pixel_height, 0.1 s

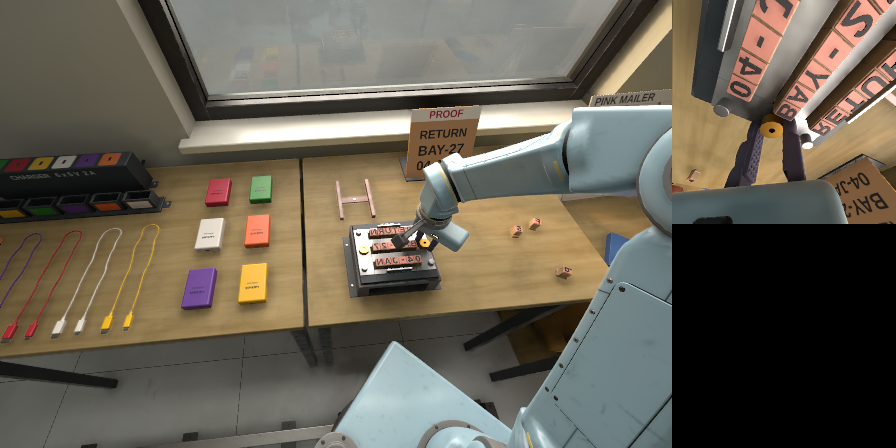R 198 545 334, 0 100 1, -76 -1 65, 22. Base. Camera 628, 0 82 57, 100 0 0

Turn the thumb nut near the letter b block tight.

R422238084500537500492 B500500500
